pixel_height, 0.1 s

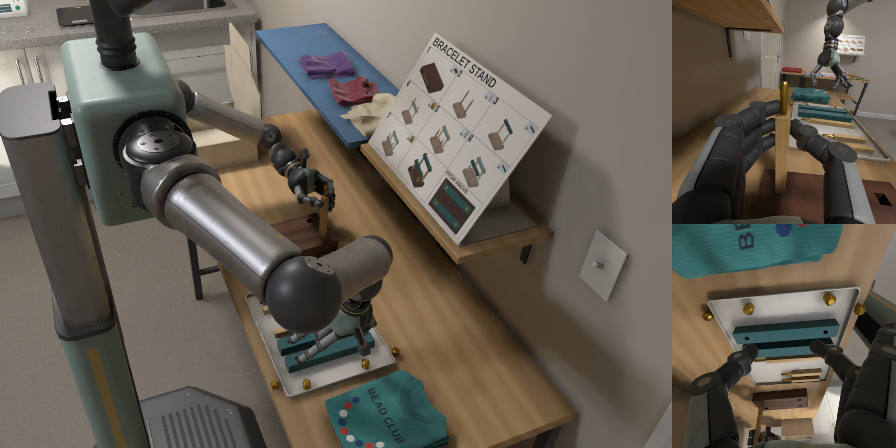R 48 996 886, -11 96 25, -92 -1 -38, 60, tips 0 -40 145, 23 102 130, 0 38 146, -23 103 129. L 1 963 1331, 51 0 -86, -86 1 -51, 9, tips 0 13 143, 23 -10 146, 0 -14 146, -23 -13 146. Base. Camera 1113, 2 61 79, 100 -3 0

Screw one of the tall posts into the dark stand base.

R341338116500500500501t500500501i500501499m500500500r500500500 L323200152500500500491t500466476i500520490m500522490r500522490 B500500500
